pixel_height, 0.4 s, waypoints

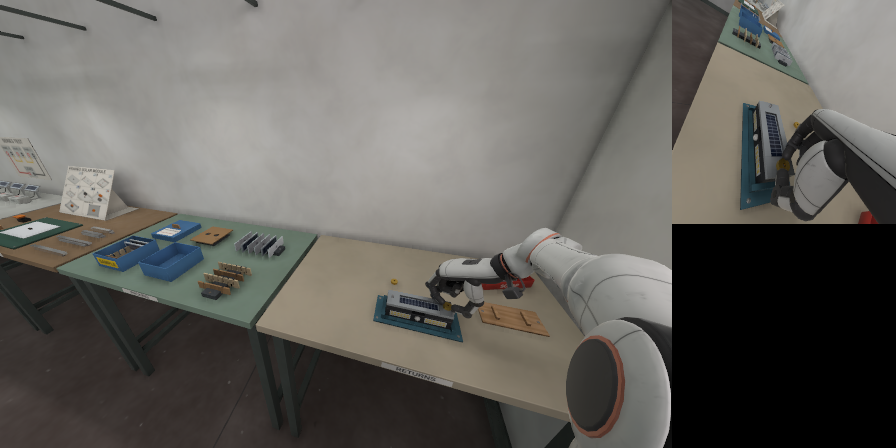R 325 513 479, -4 100 1, -65 -4 76, 7, tips 23 45 154, 25 84 156, 9 62 93, -14 58 83, -30 58 75. Base. Camera 576, 0 45 89, 100 0 0

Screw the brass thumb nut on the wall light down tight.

R446306062502554499493t502509497i501492497m500503496r500502497l500501498 B500500500
